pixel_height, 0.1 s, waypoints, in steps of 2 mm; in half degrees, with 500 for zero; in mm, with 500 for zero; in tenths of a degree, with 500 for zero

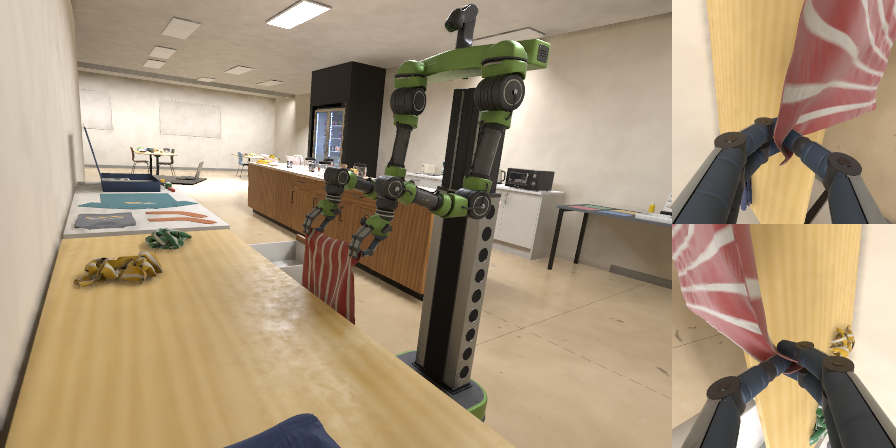R -81 324 1362, -60 71 -38, -60 -71 -38, 0, tips 0 -1 143, 12 2 147, -12 3 147. L 85 324 1099, -60 70 -38, 60 71 37, 0, tips 0 3 144, 12 -2 147, -12 -4 147. Base. Camera 1309, 2 21 98, 100 -7 0

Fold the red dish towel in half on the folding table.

R307237479500500500501t500523486i500479487m500478487 L354261479500500500501t500474483i500521487m500524487 B500500500
